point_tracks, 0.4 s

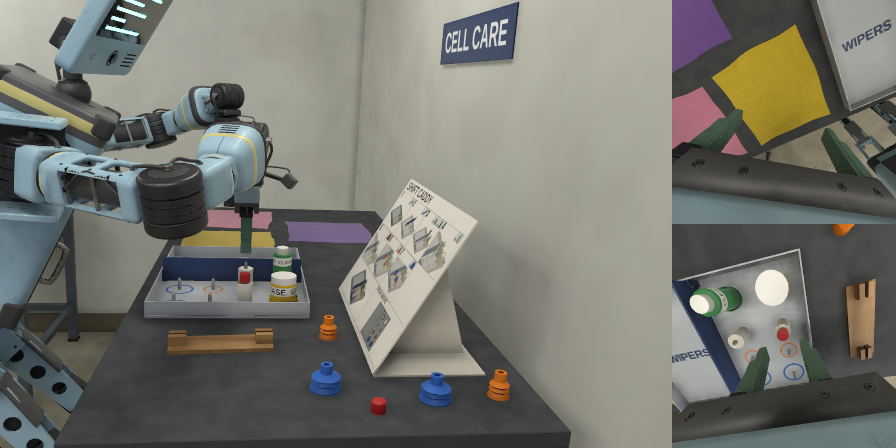R -181 40 1224, -5 98 22, 14 22 -97, 43. L -305 -142 1687, -5 98 21, -54 15 -83, 110. Base. Camera 462, 5 -97 -22
0: (246.3, 183.6, 1.198)
1: (245.1, 238.8, 1.254)
2: (245.0, 246.7, 1.193)
10: (225.8, 128.1, 1.661)
11: (208.4, 173.8, 1.633)
12: (240.9, 169.9, 1.740)
base: (0.000, 0.000, 0.000)

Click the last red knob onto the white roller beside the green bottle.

0: (246.7, 184.2, 1.197)
1: (245.4, 239.4, 1.253)
2: (245.3, 247.4, 1.192)
10: (226.0, 128.1, 1.659)
11: (208.6, 173.8, 1.631)
12: (241.1, 169.9, 1.739)
base: (0.005, -0.033, 0.020)
